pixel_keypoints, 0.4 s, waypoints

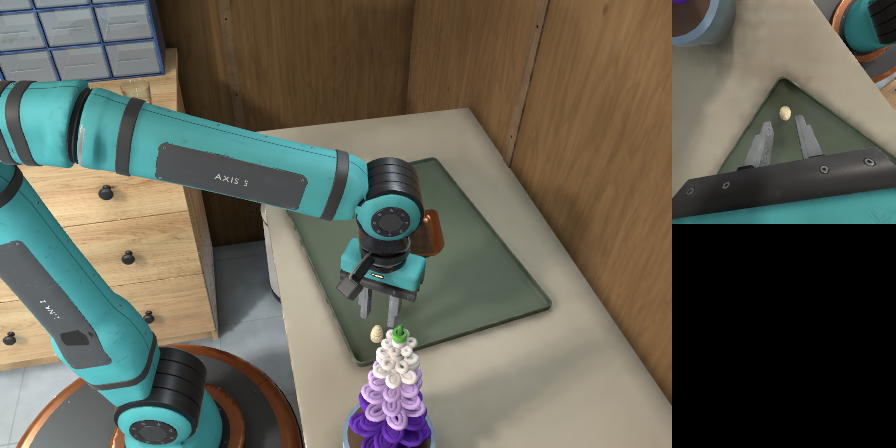R 65 135 912, 0 74 67, -92 -26 28, 32. Camera 785, -1 -74 -67

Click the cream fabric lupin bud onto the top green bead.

R544555508557643508525628508
